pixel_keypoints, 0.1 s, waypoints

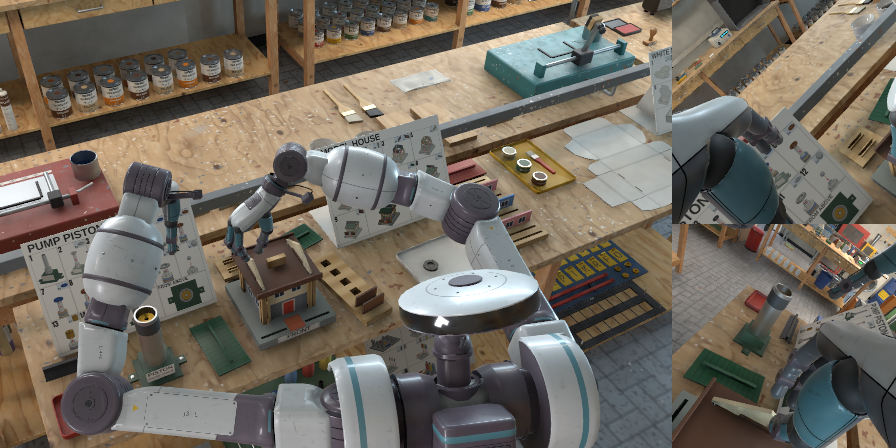R -211 65 1781, -5 76 64, -89 26 -37, 17, tips 21 39 153, 34 77 155, 9 76 155. L -392 8 1712, -3 75 66, 16 65 -74, 119, tips 22 14 152, 30 -130 154, 6 -130 154. Camera 1449, 3 -75 -66

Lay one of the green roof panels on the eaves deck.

R417458522423511520412513523t500500500i500500500m500500500 L330446500
